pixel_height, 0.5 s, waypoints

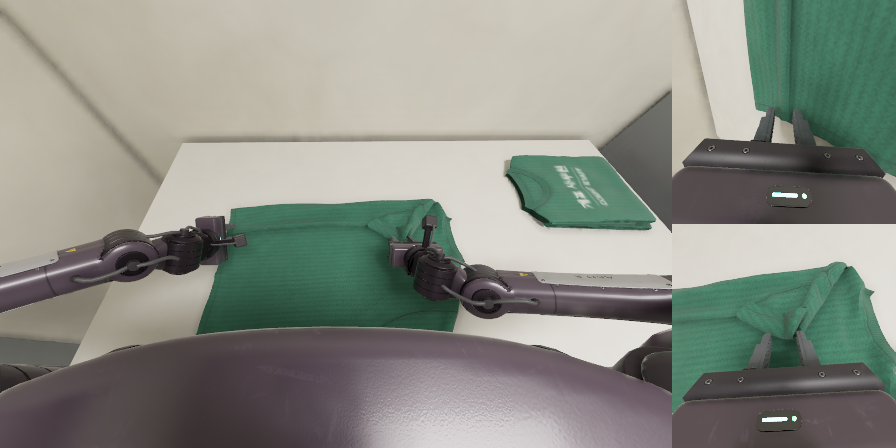R 177 550 288, -1 70 72, 100 1 0, 35. L -294 561 319, 0 77 64, 1 64 -77, 25. Base. Head 0 58. Camera 600, 0 85 53, 100 0 0

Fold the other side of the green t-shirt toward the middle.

R403241050498500499500 L229232040498500500500 B500500500
